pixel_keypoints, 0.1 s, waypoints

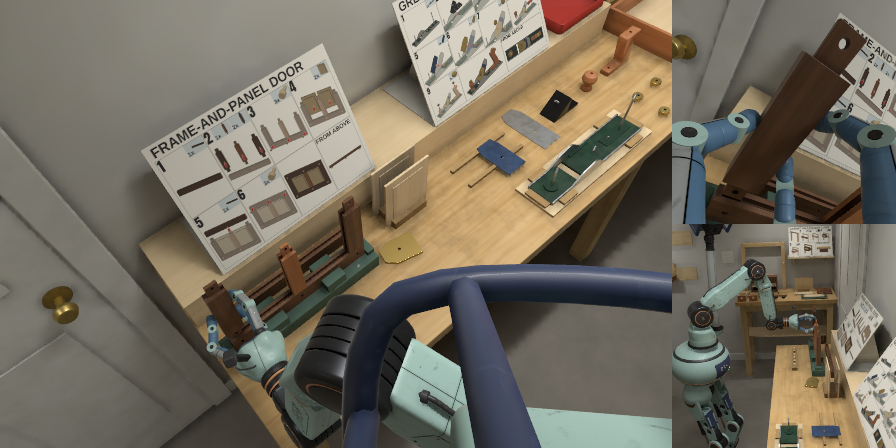R -195 157 956, -62 -62 48, 78 -56 28, 50, tips 0 -32 146, 27 20 147, -28 17 145. Base. Camera 1890, -10 -56 -82

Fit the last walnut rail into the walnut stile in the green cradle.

R430702507380644508406615502t500509497i500497499m502494499 B500500500
